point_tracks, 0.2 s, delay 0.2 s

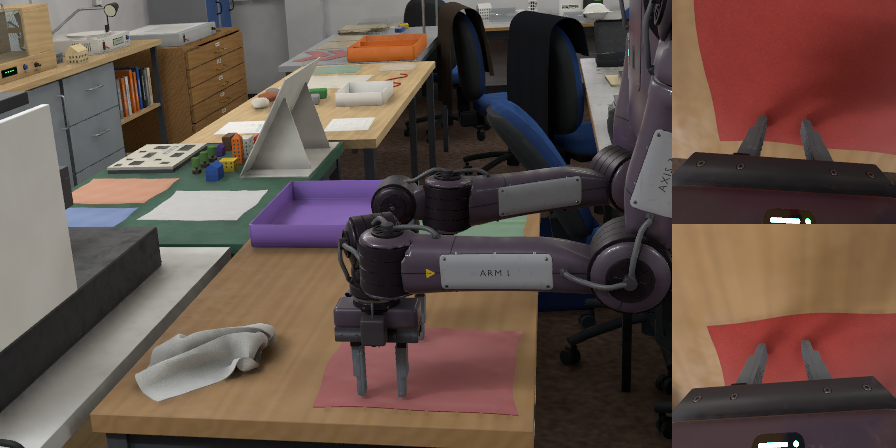R 103 165 1520, 7 95 29, 98 0 -21, 44. L 63 219 1338, 7 96 29, 98 -1 -21, 44. Base. Camera 618, -7 -95 -29
0: (397.9, 256.2, 1.486)
1: (381.0, 329.2, 1.527)
2: (422.3, 330.0, 1.514)
10: (376.1, 302.1, 1.304)
11: (404.3, 385.0, 1.331)
12: (357.9, 383.7, 1.345)
base: (0.000, 0.000, 0.000)

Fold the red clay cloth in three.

0: (397.8, 256.2, 1.486)
1: (381.0, 329.2, 1.527)
2: (422.2, 330.0, 1.514)
10: (376.1, 303.5, 1.305)
11: (404.3, 386.3, 1.333)
12: (357.9, 384.9, 1.347)
